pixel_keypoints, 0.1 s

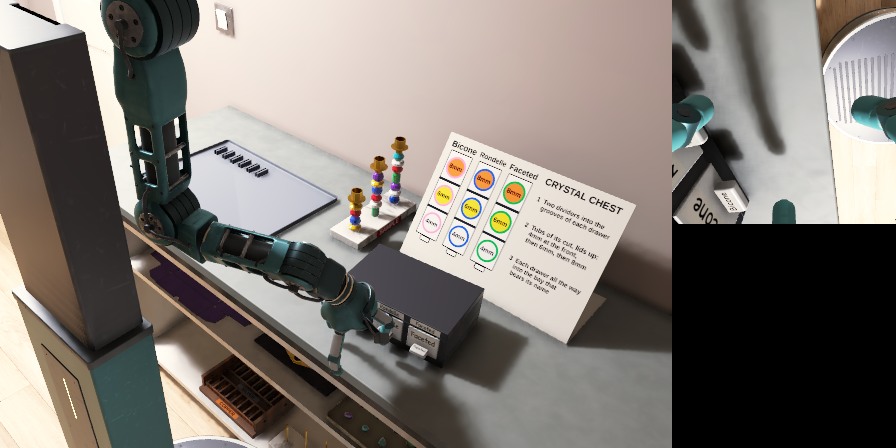R 27 222 1149, 4 70 71, -99 11 -5, 102, tips 0 -61 153, 51 29 153, -51 29 153. Base. Camera 1728, 3 -82 -57

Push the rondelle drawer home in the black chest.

R506605467549659470466674469t500484500i516509500m484509500 B500500500
